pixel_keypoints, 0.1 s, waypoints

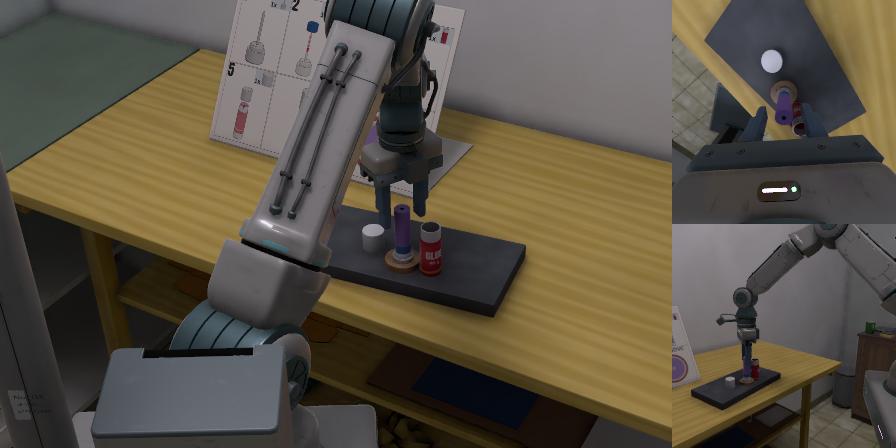R 97 -16 1552, 5 82 57, 87 -31 38, 49. Base. Camera 993, -5 -82 -57

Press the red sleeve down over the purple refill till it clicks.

R565362493545479493585458493 B500500500
